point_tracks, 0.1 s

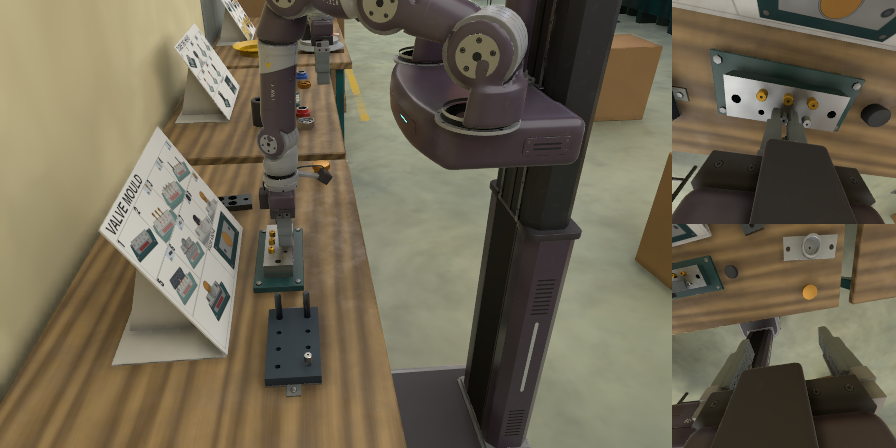R -33 -358 1272, 2 86 51, -8 -51 86, 94. L -106 29 1129, 2 86 51, -6 -51 86, 12. Base. Camera 658, -2 -86 -51
0: (319.5, 18.7, 1.211)
1: (322.6, 78.6, 1.223)
2: (319.9, 65.8, 1.321)
10: (280.8, 185.7, 1.068)
11: (284.8, 232.7, 1.143)
12: (284.5, 240.6, 1.115)
base: (0.000, 0.000, 0.000)

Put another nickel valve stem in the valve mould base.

0: (319.5, 18.7, 1.210)
1: (322.6, 78.6, 1.223)
2: (319.9, 65.8, 1.320)
10: (280.7, 185.5, 1.068)
11: (284.8, 231.1, 1.148)
12: (284.5, 242.1, 1.110)
